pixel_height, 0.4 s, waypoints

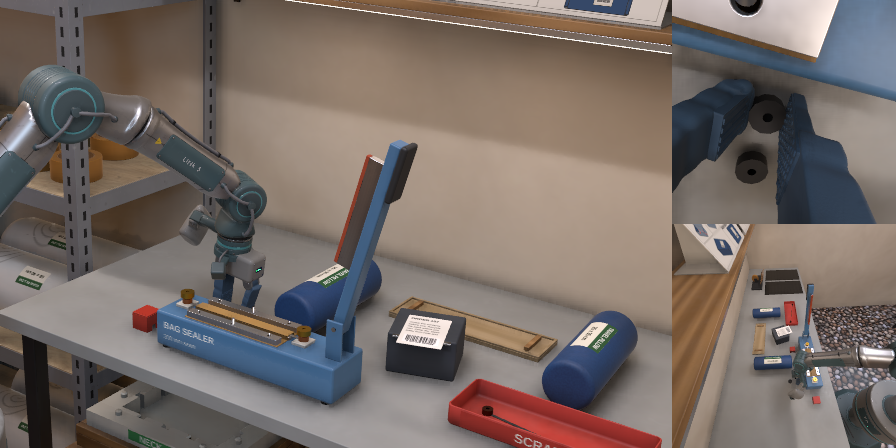R -170 839 1763, -11 99 7, -84 -13 53, 22. Base. Camera 854, 1 34 94, 100 -4 0

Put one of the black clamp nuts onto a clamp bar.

R224290078500451497478 B500500500
